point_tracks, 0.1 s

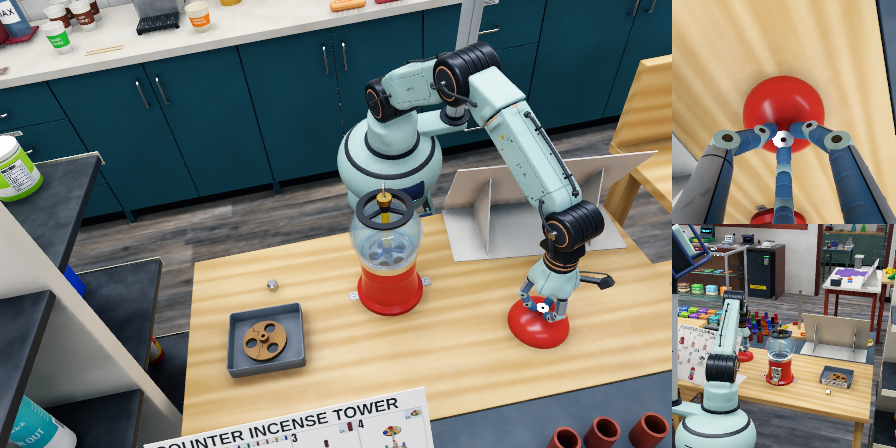R 441 177 995, 11 70 71, -74 53 -40, 18, tips 0 -17 147, 14 8 147, -15 9 147. Base. Camera 939, -12 -70 -70
0: (554.9, 271.3, 0.910)
1: (547.5, 301.2, 1.003)
2: (537.4, 311.9, 0.988)
3: (0.000, -0.017, 0.147)
4: (0.014, 0.008, 0.147)
5: (-0.015, 0.009, 0.147)
base: (0.000, 0.000, 0.000)

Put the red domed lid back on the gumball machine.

0: (554.9, 271.3, 0.910)
1: (545.3, 303.4, 1.000)
2: (539.5, 309.5, 0.991)
3: (0.000, 0.000, 0.139)
4: (-0.004, -0.002, 0.135)
5: (0.005, -0.003, 0.134)
